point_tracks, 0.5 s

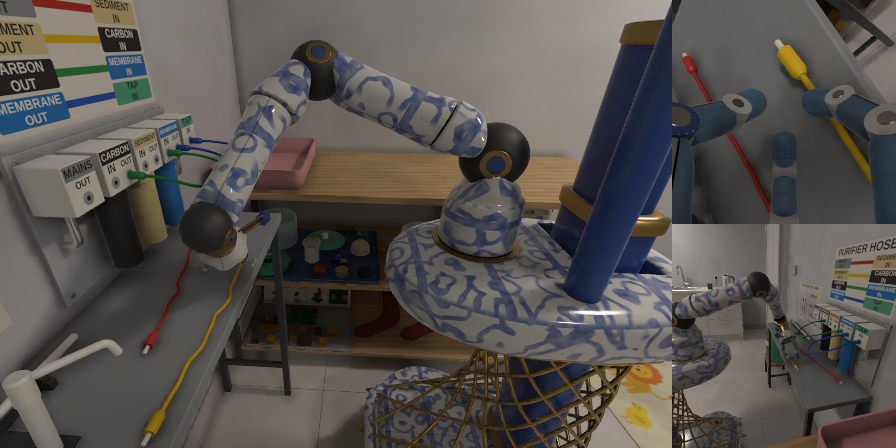R -225 64 744, -15 23 96, 11 97 -21, 28, tips 0 -22 146, 19 11 147, -19 11 146. Base. Camera 1226, 1 -89 -46
0: (220.8, 243.1, 0.628)
1: (229.7, 241.8, 0.749)
2: (230.7, 263.9, 0.739)
3: (0.000, -0.022, 0.146)
4: (0.019, 0.011, 0.147)
5: (-0.019, 0.011, 0.146)
base: (0.000, 0.000, 0.000)

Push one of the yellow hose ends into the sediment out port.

0: (229.4, 242.8, 0.661)
1: (238.6, 241.5, 0.782)
2: (239.1, 262.6, 0.772)
3: (0.000, -0.022, 0.147)
